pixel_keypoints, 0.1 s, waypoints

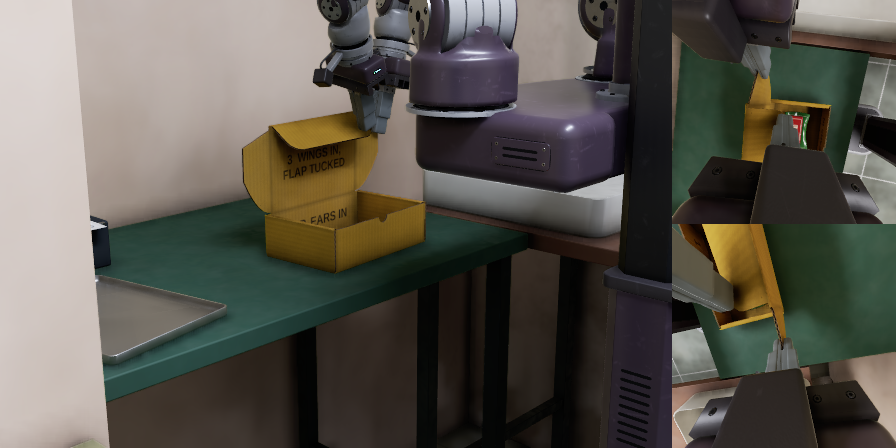R 73 -176 1687, -16 98 9, -70 -18 69, 2. L 52 -175 1592, 18 79 59, 69 32 -65, 0. Base. Camera 443, -1 -97 -26

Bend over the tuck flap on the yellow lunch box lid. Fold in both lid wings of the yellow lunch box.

R549253500542353502536351500 L513269507530363507522359507 B500500500
